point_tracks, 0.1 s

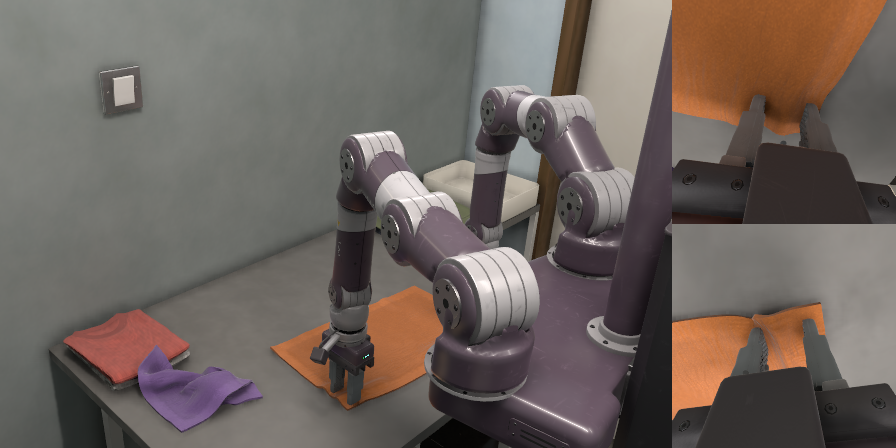R 306 214 1587, -2 90 43, 68 33 -65, 36. L 18 320 1354, -3 90 43, 68 34 -65, 36. Base. Camera 1667, 2 -90 -43
0: (476.9, 271.7, 1.536)
1: (461.2, 313.3, 1.605)
2: (481.4, 323.6, 1.569)
10: (347.0, 337.7, 1.302)
11: (354.8, 396.9, 1.336)
12: (334.7, 382.6, 1.372)
base: (0.000, 0.000, 0.000)

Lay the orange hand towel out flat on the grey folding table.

0: (478.0, 271.9, 1.533)
1: (461.1, 313.0, 1.605)
2: (483.5, 324.5, 1.564)
10: (348.2, 339.1, 1.299)
11: (357.2, 399.2, 1.331)
12: (334.8, 383.3, 1.371)
